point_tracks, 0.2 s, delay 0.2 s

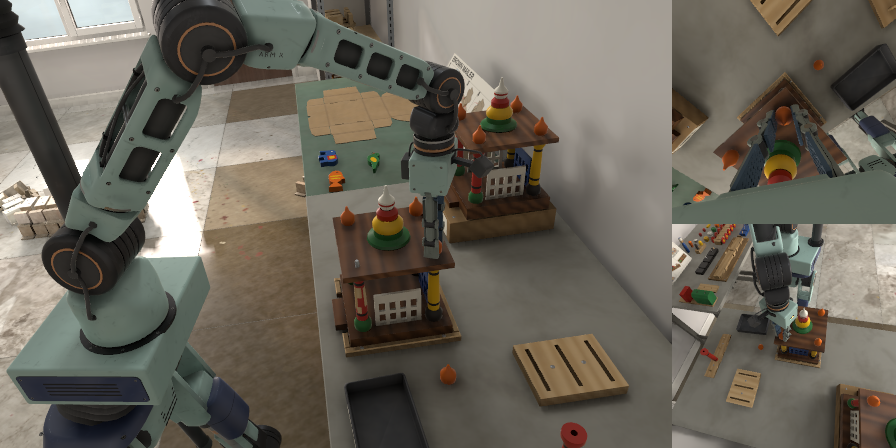R 173 30 913, 10 83 55, -35 55 -76, 27. Base. Camera 765, -10 -83 -55
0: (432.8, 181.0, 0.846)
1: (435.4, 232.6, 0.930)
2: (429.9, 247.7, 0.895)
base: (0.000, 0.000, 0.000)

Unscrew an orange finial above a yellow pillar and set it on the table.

0: (432.9, 180.2, 0.846)
1: (432.8, 232.6, 0.929)
2: (432.6, 246.3, 0.895)
